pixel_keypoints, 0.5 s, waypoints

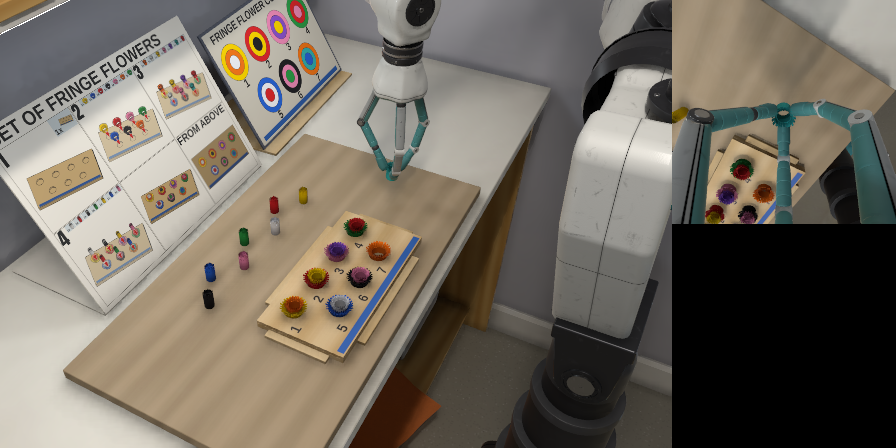R 96 -95 1140, -1 75 66, 88 32 -35, 16, tips 0 -15 199, 13 7 199, -12 7 200. Base. Camera 756, 0 -75 -66

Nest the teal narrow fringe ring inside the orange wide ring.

R549379401539473406551479410t500503500i494497498m506497498 B500500500
